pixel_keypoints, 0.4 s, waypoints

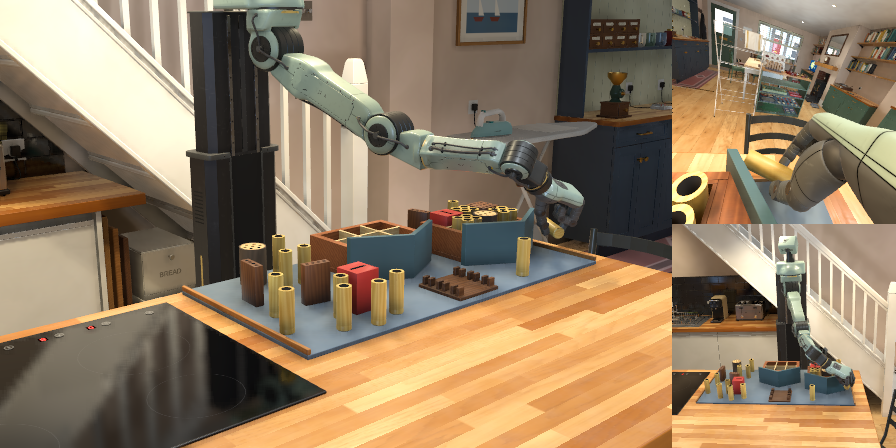R 527 7 1920, 5 80 60, 97 -19 17, 12, tips 20 35 149, 21 77 150, 8 54 76, -13 52 67. Base. Camera 1494, 0 -97 -25

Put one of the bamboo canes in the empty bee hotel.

R725378486715444487722441486t501508498i501492498m500499501r500499501 B500500500
